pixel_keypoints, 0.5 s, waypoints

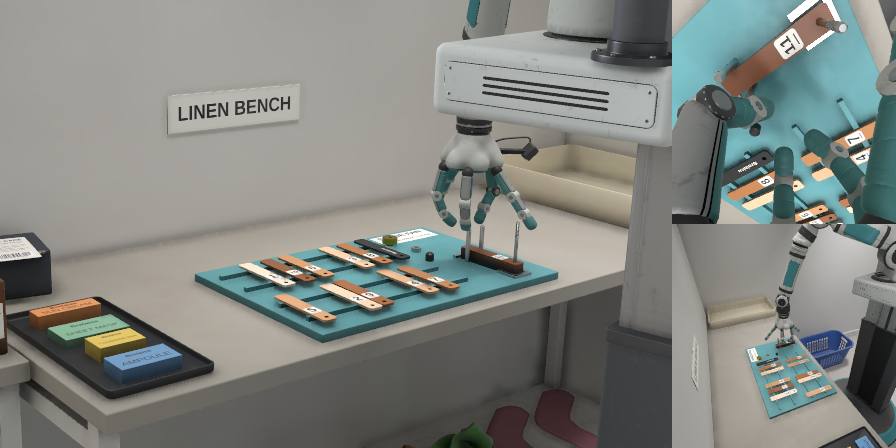R 224 -9 1903, -3 96 27, -77 15 -63, 37, tips 0 -27 146, 108 -35 134, 15 21 146, -16 22 146, -107 -35 134. Camera 596, 3 -96 -27

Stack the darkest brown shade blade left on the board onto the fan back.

R517410477530511479501520477t500500500i505498495m500500500r500500500l494498495
